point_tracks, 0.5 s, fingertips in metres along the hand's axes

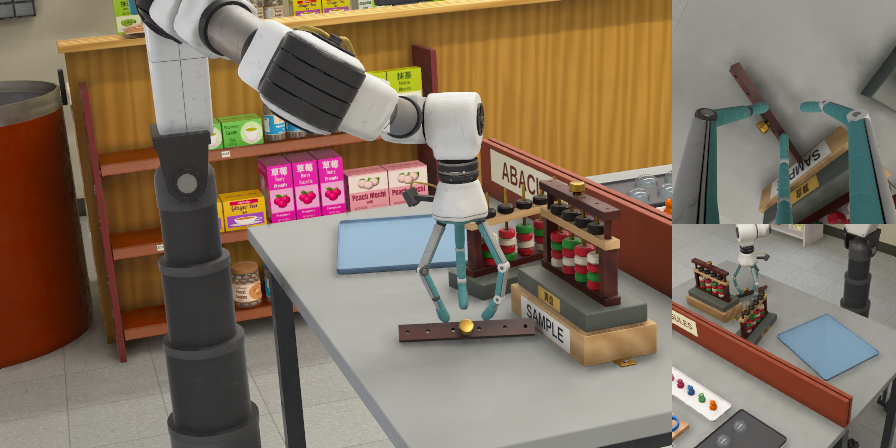R 193 129 1610, 8 96 27, 89 -19 41, 55, tips 0 -33 199, 29 18 199, -30 17 199. Base. Camera 1468, -8 -96 -28
0: (460.0, 232.7, 1.578)
1: (442.2, 314.7, 1.595)
2: (484.3, 303.7, 1.626)
3 thumb: (0.000, -0.033, 0.199)
4 index: (0.029, 0.018, 0.199)
5 middle: (-0.030, 0.017, 0.199)
base: (0.000, 0.000, 0.000)

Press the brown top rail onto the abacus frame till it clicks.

0: (459.4, 225.9, 1.579)
1: (441.6, 308.0, 1.596)
2: (484.3, 296.8, 1.627)
3 thumb: (0.000, -0.034, 0.200)
4 index: (0.030, 0.018, 0.199)
5 middle: (-0.029, 0.018, 0.199)
